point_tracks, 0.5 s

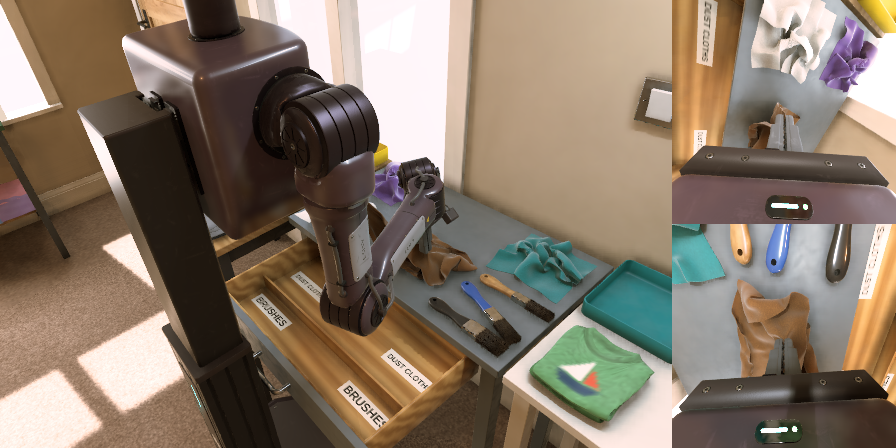R 210 53 1145, 20 74 64, -72 56 -42, 2. L 35 -80 1188, 44 54 72, 48 -82 31, 2. Base. Camera 1613, -10 -80 -59
0: (419.9, 206.8, 1.067)
1: (427.4, 242.9, 1.149)
2: (421.4, 248.3, 1.140)
10: (327.5, 159.1, 1.101)
11: (351.6, 186.6, 1.191)
12: (347.4, 193.7, 1.184)
base: (0.000, 0.000, 0.000)

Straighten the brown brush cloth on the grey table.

0: (416.1, 203.6, 1.039)
1: (427.0, 238.3, 1.123)
2: (420.2, 244.5, 1.115)
10: (327.5, 159.1, 1.101)
11: (351.7, 186.4, 1.191)
12: (347.3, 193.8, 1.184)
